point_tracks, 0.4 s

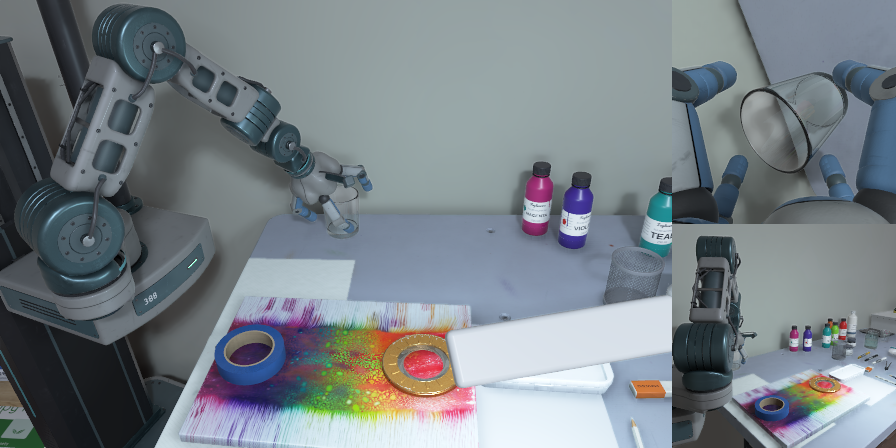R 5 -50 1173, 44 38 82, -85 46 24, 117, tips 0 -68 158, 69 0 158, 0 68 158, -69 0 158. Camera 634, -8 -86 -51
0: (311.1, 174.2, 1.075)
1: (365.2, 184.3, 1.156)
2: (310.4, 214.3, 1.189)
3: (0.000, -0.068, 0.158)
4: (0.069, 0.000, 0.158)
5: (0.000, 0.068, 0.158)
6: (-0.069, 0.000, 0.158)

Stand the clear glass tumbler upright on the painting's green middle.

0: (313.5, 180.0, 1.087)
1: (365.3, 190.8, 1.169)
2: (314.6, 218.2, 1.200)
3: (0.000, -0.063, 0.158)
4: (0.062, 0.000, 0.158)
5: (0.000, 0.061, 0.158)
6: (-0.061, 0.000, 0.158)
